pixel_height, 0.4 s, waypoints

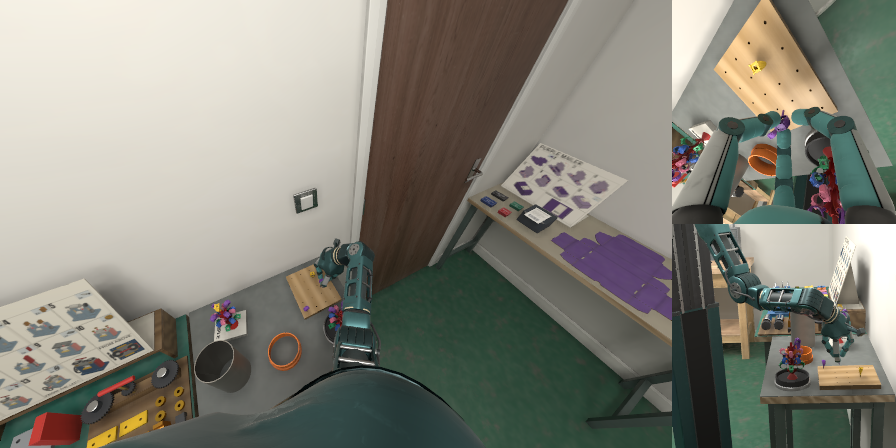R -46 773 438, -30 95 -5, 74 20 -64, 16, tips 0 -14 152, 17 10 152, -13 8 153. Base. Head 20 47. Camera 880, 0 73 68, 100 0 0

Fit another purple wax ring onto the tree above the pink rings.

R343295179495533547486t500503498i500500500m505497498 B500500500 E501501
